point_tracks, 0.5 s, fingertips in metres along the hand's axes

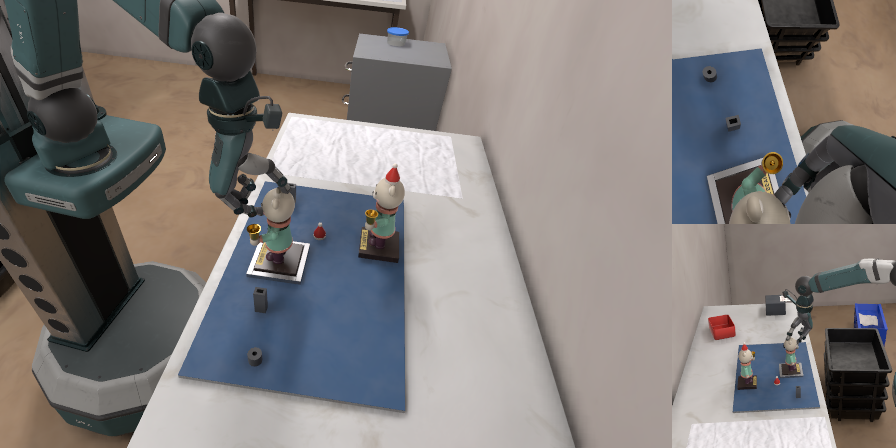R -110 -34 641, 51 47 72, -76 64 11, 29, tips 15 11 124, 15 64 124, 6 45 62. Camera 554, 7 -75 -66
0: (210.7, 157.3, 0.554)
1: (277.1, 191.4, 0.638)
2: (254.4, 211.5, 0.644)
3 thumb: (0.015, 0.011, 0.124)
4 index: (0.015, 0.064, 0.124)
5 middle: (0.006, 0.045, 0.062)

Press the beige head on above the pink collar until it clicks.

0: (214.4, 156.4, 0.554)
1: (281.2, 189.4, 0.639)
2: (255.5, 211.8, 0.645)
3 thumb: (0.015, 0.005, 0.124)
4 index: (0.015, 0.068, 0.124)
